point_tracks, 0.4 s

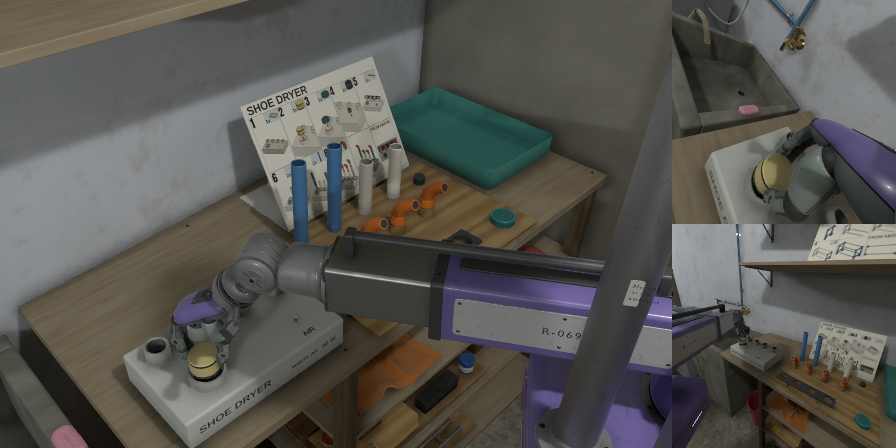R -214 204 1041, 0 80 60, -96 -17 23, 42, tips 15 16 122, 24 74 123, 6 73 123, -8 29 64, -17 31 57. Base. Camera 918, 0 -80 -60
0: (191.1, 295.6, 0.969)
1: (218.9, 355.4, 1.034)
2: (183.3, 346.8, 1.048)
3: (0.015, 0.016, 0.122)
4: (0.024, 0.074, 0.123)
5: (0.006, 0.073, 0.123)
6: (-0.008, 0.029, 0.064)
7: (-0.017, 0.031, 0.057)
base: (0.000, 0.000, 0.000)

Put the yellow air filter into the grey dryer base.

0: (191.6, 295.0, 0.970)
1: (215.0, 353.7, 1.036)
2: (188.1, 347.2, 1.047)
3: (0.017, 0.040, 0.117)
4: (0.022, 0.061, 0.121)
5: (0.006, 0.062, 0.119)
6: (-0.008, 0.029, 0.063)
7: (-0.016, 0.031, 0.057)
base: (0.000, 0.000, -0.001)
